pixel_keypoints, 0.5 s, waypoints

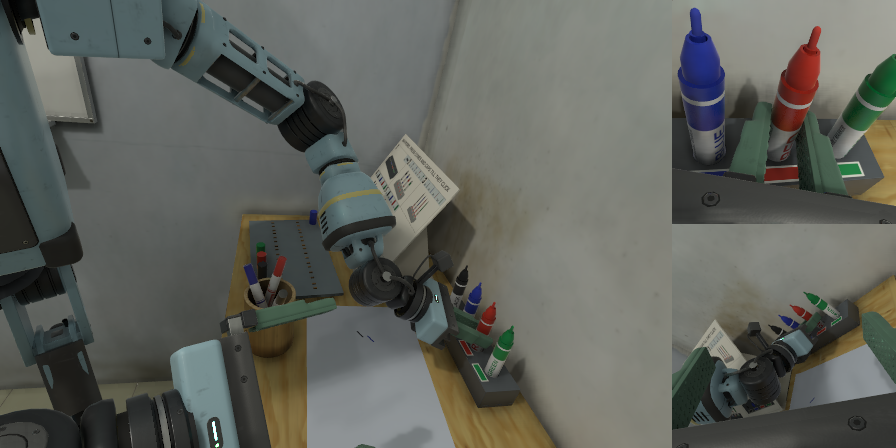R 2 130 299, 83 -9 55, 27 93 -26, 110. L 247 187 605, 89 44 14, -10 48 -87, 20. Base. Camera 503, 11 -87 -49

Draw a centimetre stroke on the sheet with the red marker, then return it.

R351818499 L589590464652642480649629452 B500500500
